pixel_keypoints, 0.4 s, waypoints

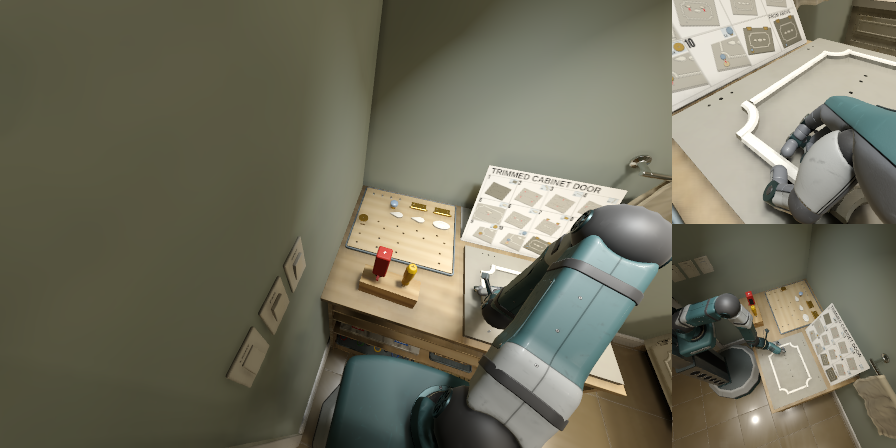R 503 219 866, -13 0 99, 99 4 13, 5, tips 17 32 107, 19 59 107, 6 45 63. Base. Camera 837, 0 -63 -78

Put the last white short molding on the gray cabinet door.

R672608504639593502649593504t500493499i499510501m500499506 B500500501
